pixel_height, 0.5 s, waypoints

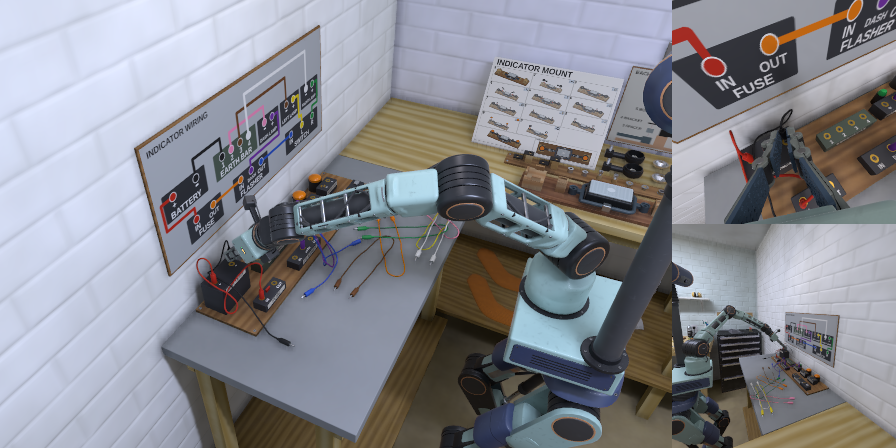R -242 872 960, -52 70 48, 66 -3 75, 11. Base. Camera 1009, 0 63 77, 100 0 0

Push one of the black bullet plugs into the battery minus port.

R234257123500501501489 B500500500
